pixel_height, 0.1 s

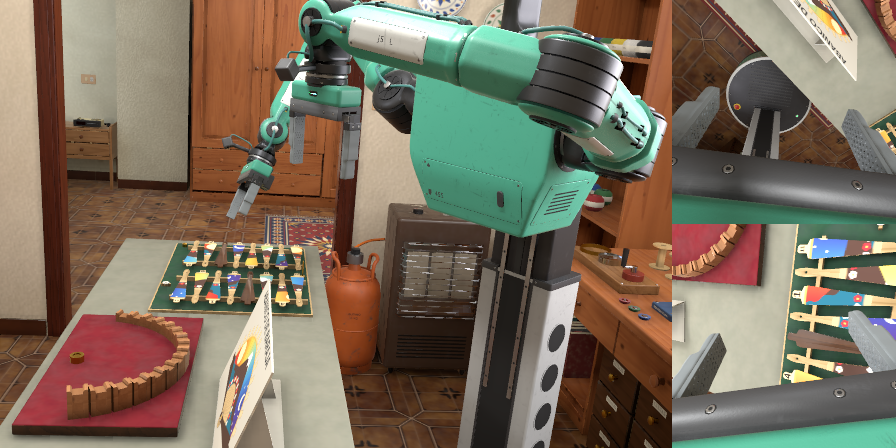R -200 449 1627, -32 83 -45, -34 34 87, 110. L -8 212 1083, 0 100 0, -67 0 75, 110. Base. Camera 672, 2 27 96, 100 -7 0

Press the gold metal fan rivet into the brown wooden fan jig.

R253215205518469504500 L320162460 B500500500
